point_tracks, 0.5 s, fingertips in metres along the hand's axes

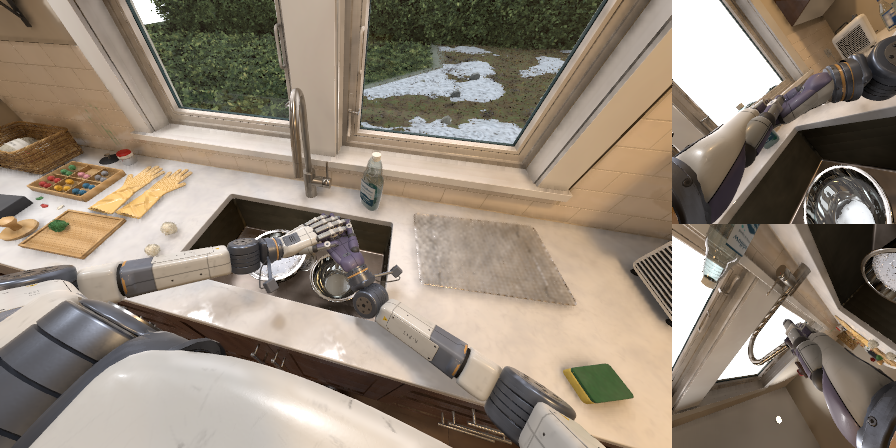R 12 -17 581, -22 -90 -38, -42 -26 87, 29, tips 56 104 74, 27 143 97, 4 153 102, -18 145 97, -39 120 89. L -37 79 663, 52 33 79, -71 68 18, 30, tips 55 -104 74, 27 -144 97, 4 -154 102, -17 -144 98, -40 -123 84. Base. Head 22 48. Camera 1549, 0 -67 -74
0: (349.1, 255.4, 0.627)
1: (344.2, 218.8, 0.560)
2: (335.8, 214.3, 0.603)
3 thumb: (0.056, 0.104, 0.074)
4 index: (0.027, 0.143, 0.097)
5 middle: (0.004, 0.153, 0.102)
6 ring: (-0.018, 0.145, 0.097)
7 little: (-0.039, 0.120, 0.089)
10: (295.9, 238.4, 0.569)
11: (316.7, 255.0, 0.668)
12: (328.3, 244.0, 0.659)
13 thumb: (0.055, -0.104, 0.074)
14 index: (0.027, -0.144, 0.097)
15 middle: (0.004, -0.154, 0.102)
16 ring: (-0.017, -0.144, 0.098)
17 little: (-0.040, -0.123, 0.084)
base: (0.000, 0.000, 0.000)
head: (0.385, 0.839)

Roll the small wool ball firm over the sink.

0: (349.1, 255.5, 0.626)
1: (344.3, 218.8, 0.559)
2: (335.8, 214.3, 0.602)
5 middle: (0.004, 0.154, 0.102)
6 ring: (-0.018, 0.145, 0.098)
7 little: (-0.040, 0.123, 0.085)
10: (291.5, 246.9, 0.551)
11: (313.5, 262.6, 0.650)
12: (325.2, 251.6, 0.642)
14 index: (0.026, -0.143, 0.097)
15 middle: (0.004, -0.153, 0.103)
